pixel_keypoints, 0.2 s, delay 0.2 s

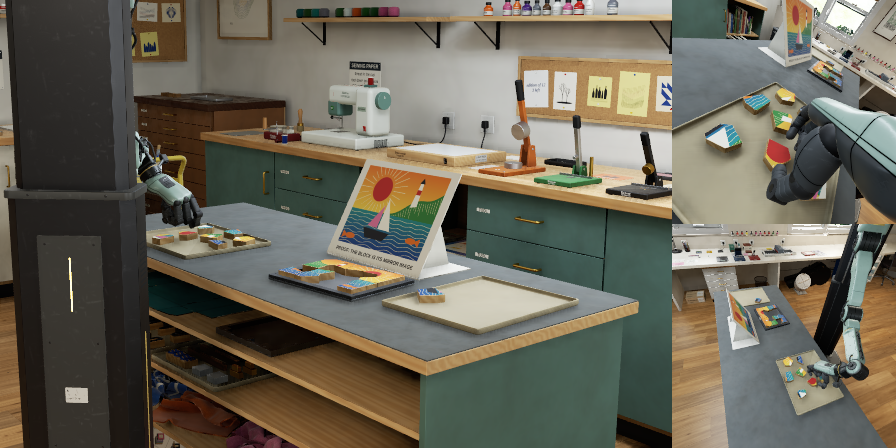R -434 10 2800, 12 93 35, 81 11 -58, 31, tips 21 22 130, 22 90 131, 8 53 90, -13 48 79. Base. Camera 599, 0 -98 -20

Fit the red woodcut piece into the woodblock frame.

R340446500343504499353507501t500500500i500500499m500500500r500500499 B500500500
